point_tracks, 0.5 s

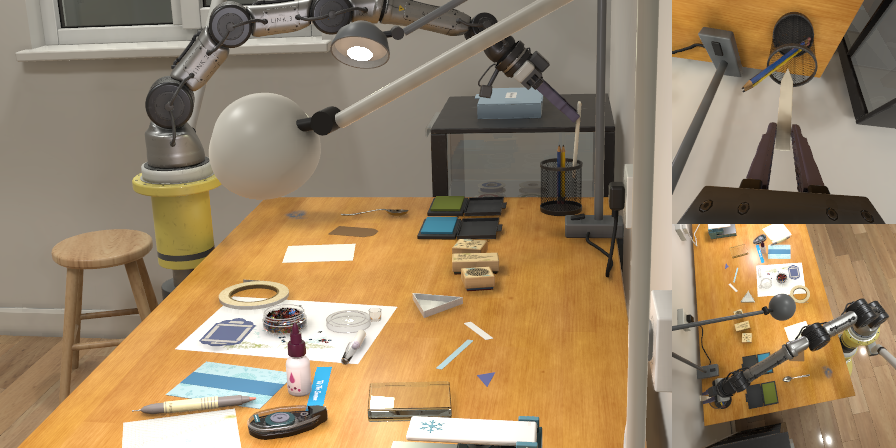R 455 -213 2007, 74 66 9, 15 -30 94, 21. Camera 1351, -6 -96 -29
0: (525.6, 70.7, 1.996)
1: (571.6, 114.8, 1.988)
2: (570.2, 110.6, 2.027)

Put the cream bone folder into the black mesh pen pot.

0: (524.2, 96.1, 2.011)
1: (569.8, 139.7, 2.005)
2: (568.5, 135.6, 2.040)
